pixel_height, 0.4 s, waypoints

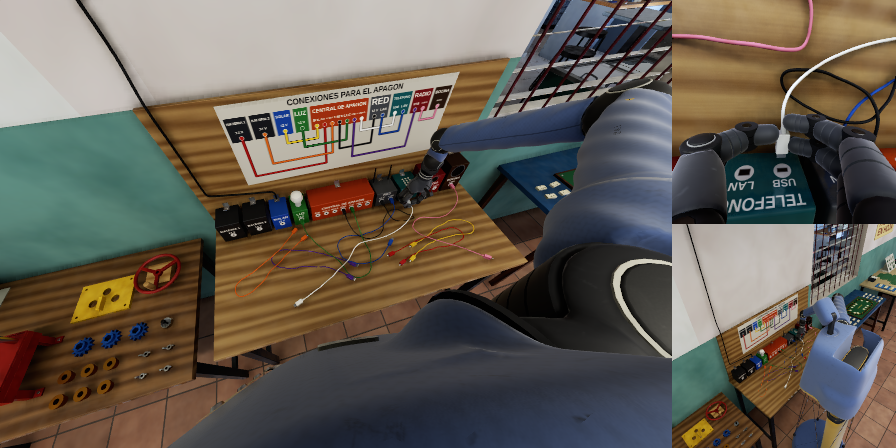R 359 849 729, -12 99 -2, -95 -12 -27, 6, tips 0 -17 159, 15 8 161, -15 15 161. Base. Head -20 54. Camera 883, 0 81 58, 100 0 0

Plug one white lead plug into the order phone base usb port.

R408203035500500500494t500509496i500491495m500491496 B500500500
